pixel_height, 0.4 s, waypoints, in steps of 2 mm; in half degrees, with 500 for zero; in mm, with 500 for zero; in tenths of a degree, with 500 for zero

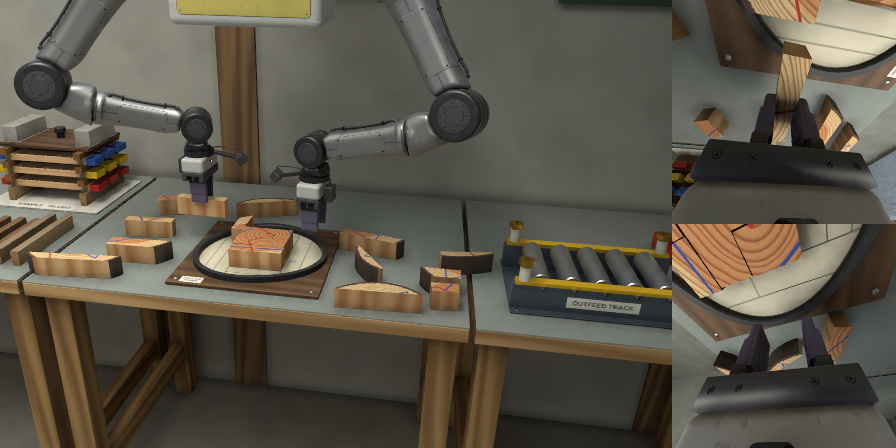R -41 554 1274, -1 100 0, 29 0 96, 42. L -314 528 1363, 0 100 0, -20 1 -98, 22. Base. Camera 1454, 1 40 92, 100 -2 0

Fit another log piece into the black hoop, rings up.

R362221442501511499500 L234214462499498500492 B500500500
